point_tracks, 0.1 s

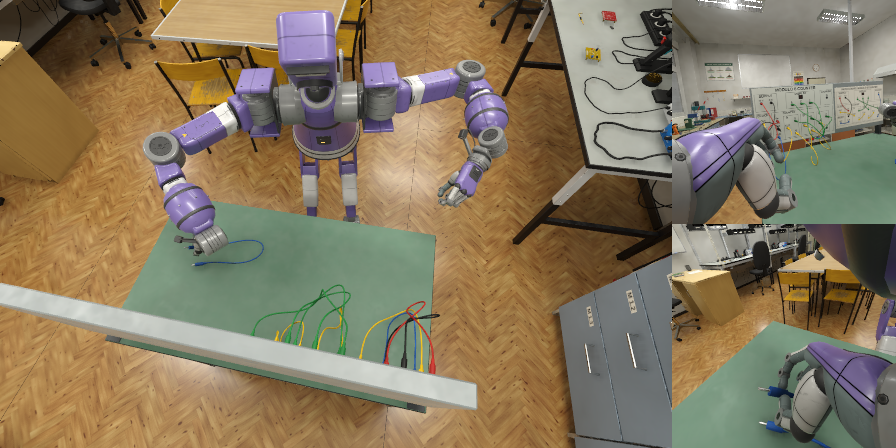R -469 83 1066, -52 61 60, -9 -74 67, 0, tips 16 35 106, 25 54 108, 7 45 63, -10 43 56. L 299 -69 927, -59 58 56, 20 -57 80, 10, tips 18 -29 106, 18 -64 108, 7 -43 74, -10 -40 66. Base. Camera 1018, -4 -49 -87
0: (205.1, 226.0, 0.994)
1: (194.8, 249.9, 1.059)
2: (196.1, 245.2, 1.073)
3: (0.016, 0.035, 0.106)
4: (0.025, 0.054, 0.108)
5: (0.007, 0.045, 0.063)
6: (-0.010, 0.043, 0.056)
10: (471.6, 172.1, 0.859)
11: (437.1, 197.0, 0.938)
12: (437.6, 202.2, 0.915)
13: (0.018, -0.029, 0.106)
14: (0.018, -0.064, 0.108)
15: (0.007, -0.043, 0.074)
16: (-0.010, -0.040, 0.066)
base: (0.000, 0.000, 0.000)

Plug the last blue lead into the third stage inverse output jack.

0: (214.3, 226.7, 0.983)
1: (199.9, 255.8, 1.024)
2: (201.4, 251.9, 1.041)
3: (0.020, 0.046, 0.100)
4: (0.021, 0.045, 0.101)
10: (471.7, 172.1, 0.859)
11: (437.2, 196.9, 0.938)
12: (437.7, 202.2, 0.914)
13: (0.018, -0.029, 0.107)
14: (0.017, -0.064, 0.108)
